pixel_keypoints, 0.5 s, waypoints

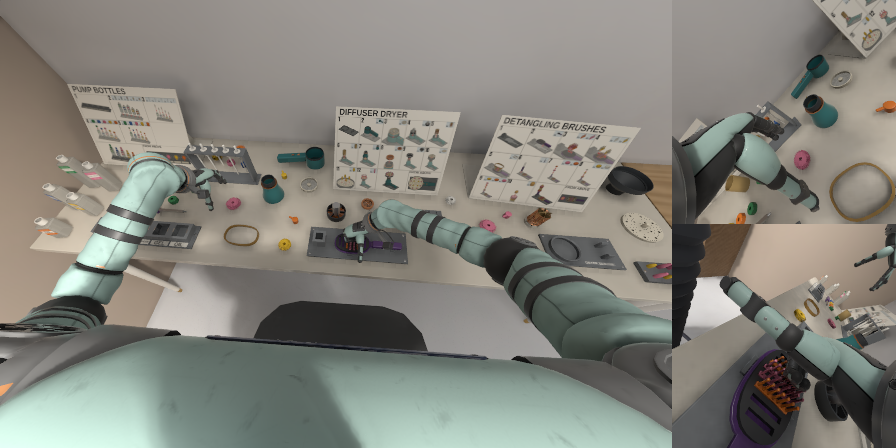R 55 63 770, 0 51 86, -100 -8 4, 0, tips 104 16 34, 16 28 62, 5 30 62. L -349 -89 657, 0 52 85, -8 85 -52, 81, tips 13 10 103, 18 -89 104, 3 -89 105. Base. Camera 722, 0 -51 -86

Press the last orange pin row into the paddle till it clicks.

R518502511519529509510527510t500500500i500500500m500501505 L359408499375474499387434499 B500500500
